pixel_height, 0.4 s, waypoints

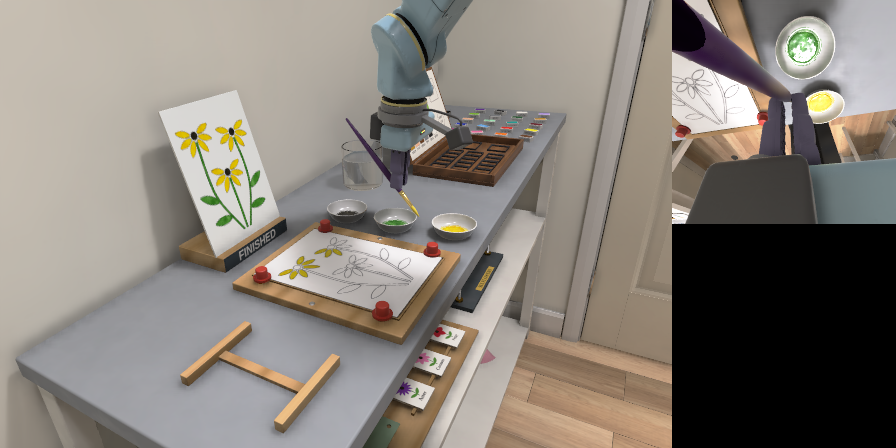R 80 258 675, -6 100 5, 51 -1 86, 7. Camera 355, -2 44 90, 100 5 0

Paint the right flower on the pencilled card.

R332194089500500500493
